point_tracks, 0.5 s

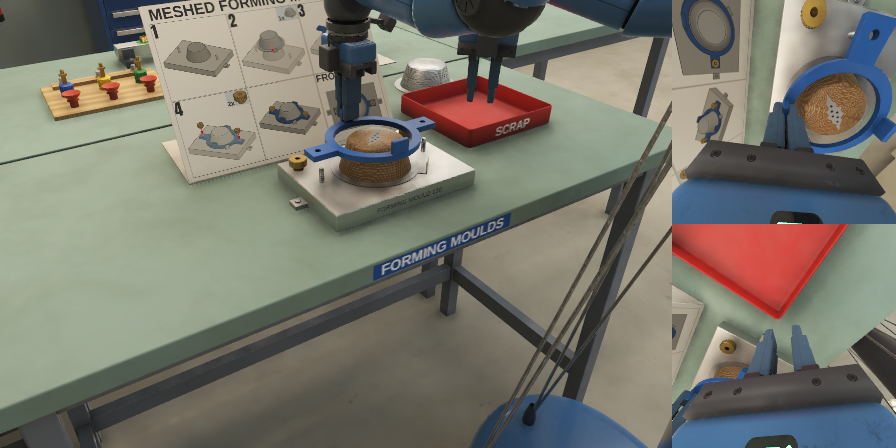R 256 -230 1013, 2 84 55, 97 12 -21, 24. L 21 -193 974, 1 83 55, 51 47 -72, 7. Base. Camera 478, -2 -84 -55
0: (488.7, 23.0, 0.947)
1: (467.3, 91.8, 1.018)
2: (492.6, 93.5, 1.009)
10: (347.0, 38.2, 0.908)
11: (351.4, 112.3, 0.964)
12: (342.9, 107.1, 0.984)
base: (0.000, 0.000, 0.000)

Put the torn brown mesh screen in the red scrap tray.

0: (474.0, 29.8, 0.912)
1: (452.8, 100.6, 0.983)
2: (478.9, 102.4, 0.974)
10: (291.1, 36.6, 0.857)
11: (298.8, 114.1, 0.916)
12: (293.0, 110.1, 0.930)
base: (0.000, 0.000, 0.001)
